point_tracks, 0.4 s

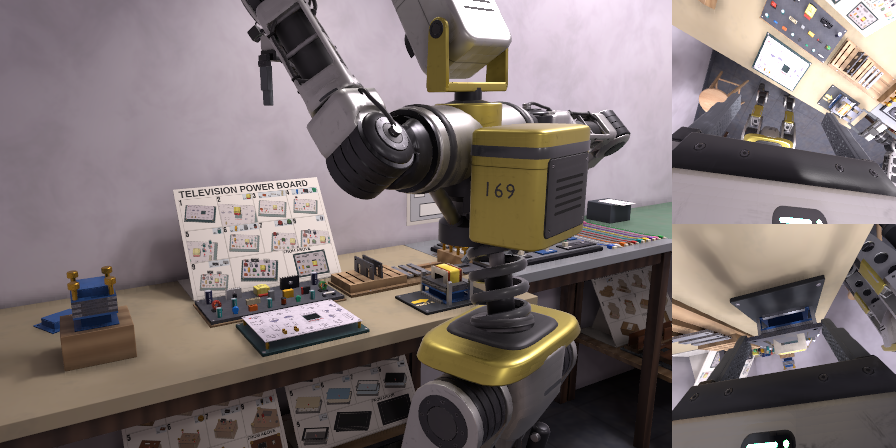R 365 104 1426, -65 74 -18, 46 19 -87, 96. L -90 -253 1136, 2 98 22, 70 -17 70, 110. Base. Camera 489, -2 -98 -22
0: (506.7, 229.0, 1.448)
1: (463.8, 258.5, 1.476)
2: (494.9, 269.9, 1.376)
10: (288.3, 35.9, 1.110)
11: (313.8, 97.7, 1.182)
12: (265.4, 98.5, 1.091)
base: (0.000, 0.000, 0.000)

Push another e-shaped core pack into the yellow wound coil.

0: (506.0, 231.2, 1.450)
1: (464.4, 261.2, 1.473)
2: (492.8, 271.7, 1.381)
10: (288.5, 35.8, 1.110)
11: (314.0, 97.6, 1.181)
12: (265.6, 98.4, 1.091)
